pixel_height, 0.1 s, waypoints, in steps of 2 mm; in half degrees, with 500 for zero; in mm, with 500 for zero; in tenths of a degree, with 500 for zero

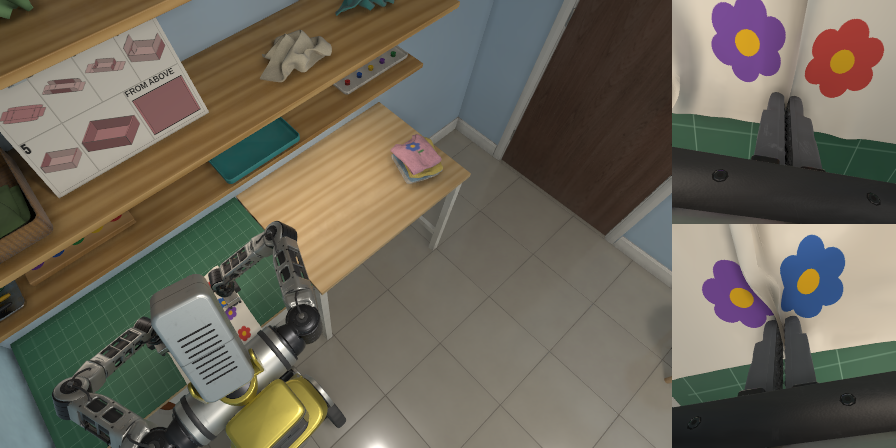R -427 1529 553, 1 100 -2, -59 3 80, 4. L -637 1529 392, 0 100 0, 60 0 -80, 2. Base. Camera 2303, -2 86 50, 100 3 0

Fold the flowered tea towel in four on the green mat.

R234302385499500499496 L169344385500500501498 B501500500
